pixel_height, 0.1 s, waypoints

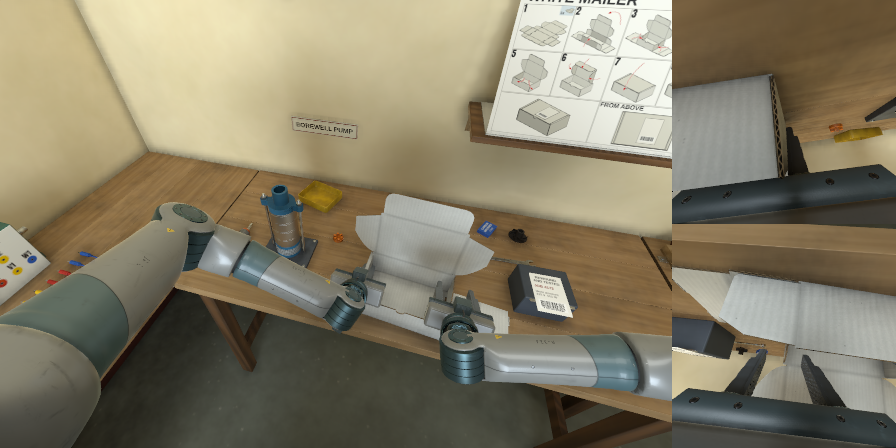R 298 655 418, 31 49 81, -93 0 36, 64. L 93 699 518, 30 55 78, -93 0 36, 9. Base. Camera 729, 0 71 71, 100 0 0

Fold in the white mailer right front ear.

R455289086487500505501 L368272015501501499497 B500500500
